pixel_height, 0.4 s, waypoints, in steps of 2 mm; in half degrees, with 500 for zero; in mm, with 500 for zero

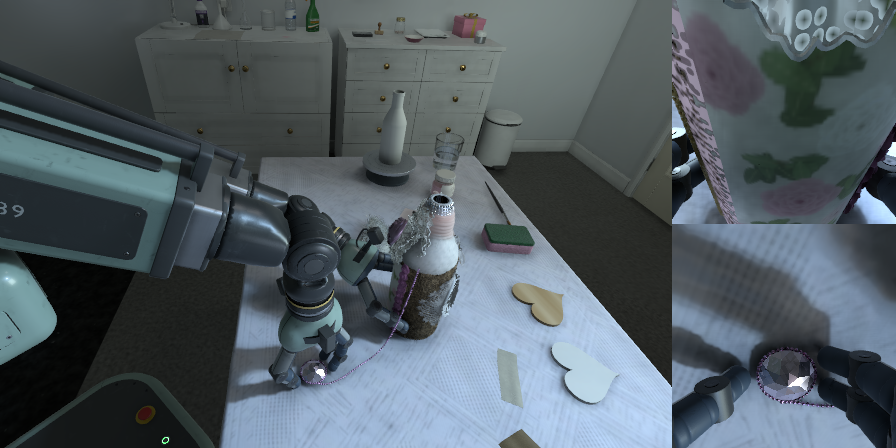R -15 507 309, 2 100 1, 80 -2 59, 43, tips 0 -31 145, 12 30 147, -12 30 147. L 147 482 423, 81 40 -43, -46 0 -89, 88, tips 0 54 146, 12 -51 146, -12 -51 147. Camera 1274, 2 60 80, 100 -4 0

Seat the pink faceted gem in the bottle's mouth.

R311368382500500500493t500505500i500496500m500496500 L409301396500500500485t500491501i500507500m500509500
